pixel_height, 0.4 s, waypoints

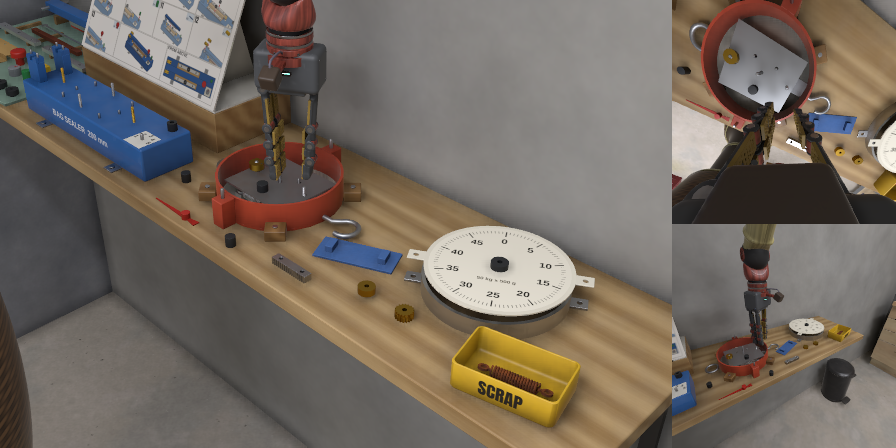R -64 621 1113, -1 100 -1, 97 1 -24, 32. Camera 723, 0 55 84, 100 0 0

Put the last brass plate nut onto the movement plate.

R325192102500432500500
